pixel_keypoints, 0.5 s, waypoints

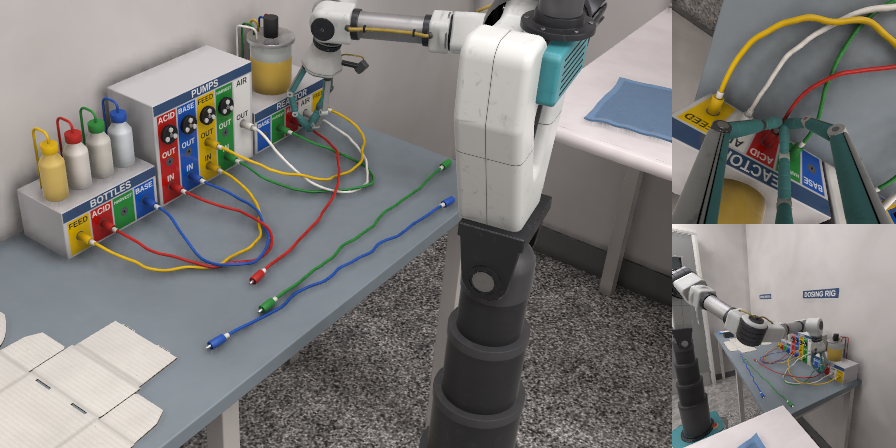R -61 -215 2077, -21 73 65, -55 46 -70, 0, tips 0 -10 199, 4 4 201, -2 2 197. Base. Camera 1795, 3 -83 -55

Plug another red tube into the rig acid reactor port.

R483283500475349500470354500t500509497i487491494m504497499 B500500500
